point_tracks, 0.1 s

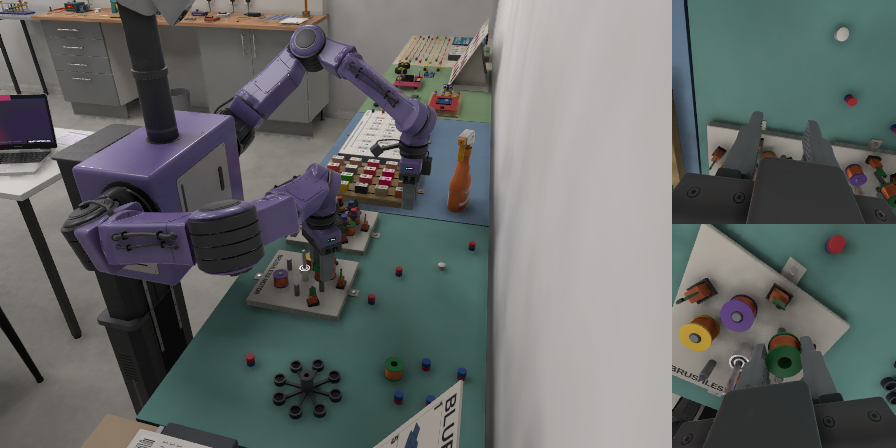R -31 101 1072, 1 85 52, 48 45 -75, 35. L 183 -61 1205, 1 85 53, -27 51 -82, 44. Base. Camera 732, -1 -85 -53
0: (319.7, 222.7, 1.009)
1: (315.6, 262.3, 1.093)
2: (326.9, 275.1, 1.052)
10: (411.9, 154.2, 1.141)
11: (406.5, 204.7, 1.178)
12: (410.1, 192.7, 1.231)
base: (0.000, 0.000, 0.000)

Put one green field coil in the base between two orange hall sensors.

0: (319.1, 223.8, 1.014)
1: (316.1, 264.4, 1.093)
2: (325.2, 274.5, 1.061)
10: (411.8, 154.3, 1.141)
11: (406.6, 204.8, 1.178)
12: (410.2, 192.8, 1.230)
